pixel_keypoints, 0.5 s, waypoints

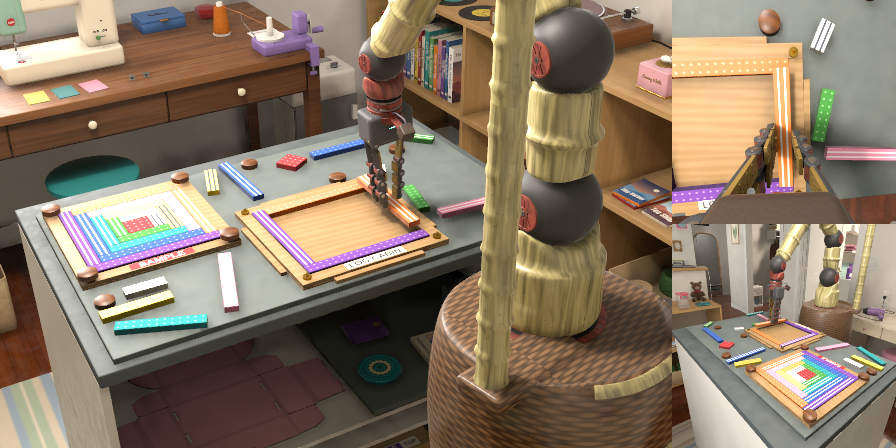R 100 -63 1814, 7 83 56, 88 -32 36, 24. Base. Camera 920, -3 -87 -50

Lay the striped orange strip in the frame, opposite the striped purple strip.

R548370501542456501559446500 B500500500
